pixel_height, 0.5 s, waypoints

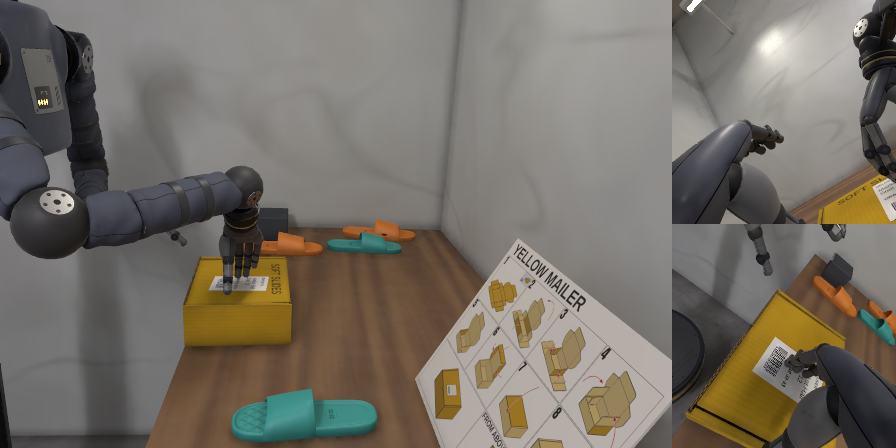R -188 413 1016, -6 99 -11, -10 10 99, 96, tips 15 -12 123, 21 105 124, 4 107 125, -12 106 122, -28 104 102. L -294 338 1175, 88 47 6, -47 88 -3, 96, tips 15 12 123, 21 -106 124, 4 -106 126, -13 -106 122, -28 -104 102. Base. Camera 529, 1 28 96, 100 -4 0

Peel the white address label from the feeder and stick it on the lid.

R220287099500500500500t500500500i500500500m499500500r500500500l500499500 L193218191500500500500t500499500i500500500m500500500r500500500l500500500 B500500500
